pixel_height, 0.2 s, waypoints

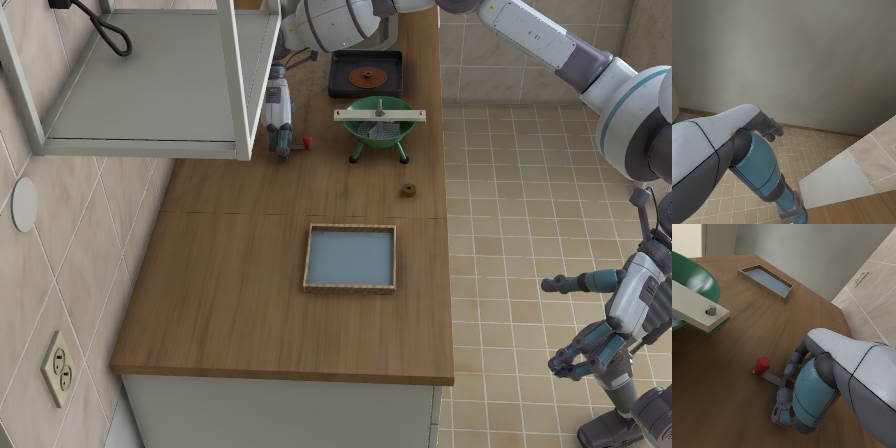R -153 1217 1568, 5 100 0, -10 1 -100, 11, tips 25 35 133, 26 78 135, 9 54 88. L 313 997 834, -80 59 14, 5 -17 98, 119, tips 21 14 152, 30 -130 154, 6 -130 154. Base. Camera 1216, -2 68 73, 100 3 0

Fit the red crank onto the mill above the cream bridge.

R284148001500500500489t501515495i503485493m500500496 L555323219i500500500m500500500 B500500500
